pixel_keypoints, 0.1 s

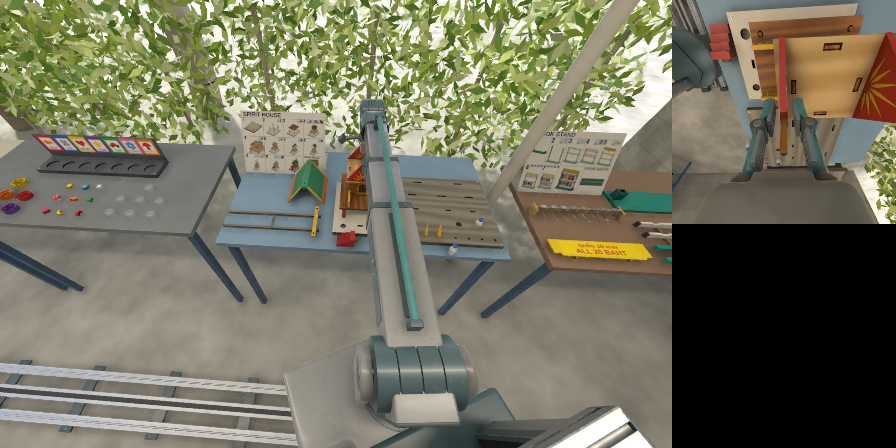R 113 -218 1004, 0 62 79, 8 -78 62, 22. Base. Camera 909, 0 -61 -79

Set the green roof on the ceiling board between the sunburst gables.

R532365478 B500500500
